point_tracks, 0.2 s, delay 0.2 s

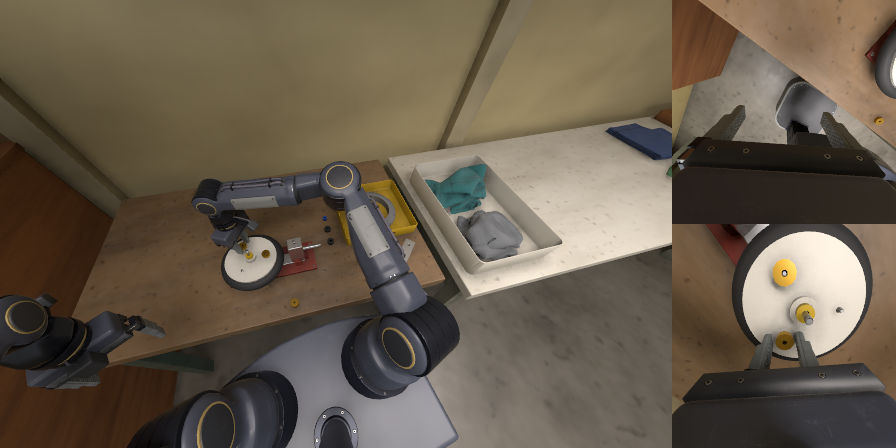R -300 68 719, 0 59 81, -24 78 -57, 33. L -419 261 449, 0 59 81, 73 -55 41, 110. Base. Camera 1508, 0 -59 -80
0: (226.9, 221.8, 0.622)
1: (245.4, 237.5, 0.734)
2: (237.4, 251.1, 0.704)
10: (68.7, 344.1, 0.352)
11: (159.9, 329.2, 0.475)
12: (87.8, 380.5, 0.422)
base: (0.000, 0.000, 0.000)

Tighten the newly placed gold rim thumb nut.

0: (226.7, 221.9, 0.622)
1: (243.0, 241.7, 0.725)
2: (239.7, 246.8, 0.713)
